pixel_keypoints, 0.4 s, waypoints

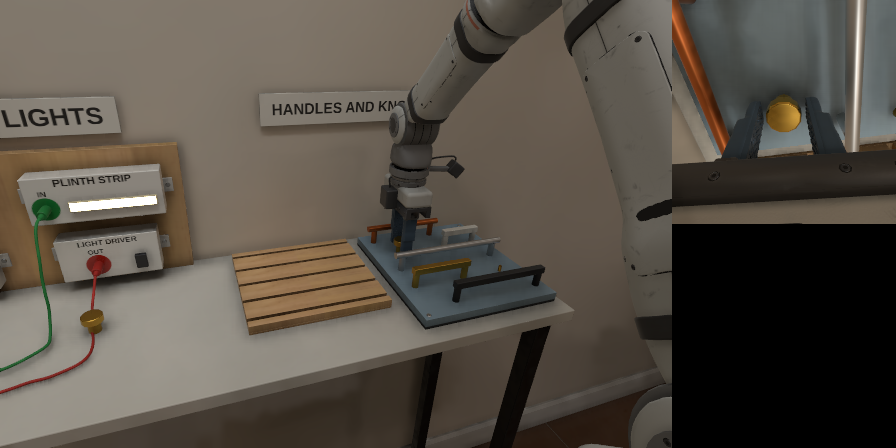R 125 34 788, -3 90 43, 26 43 -87, 37. Camera 412, 3 -90 -43

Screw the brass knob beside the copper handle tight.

R570437501556519487572532515
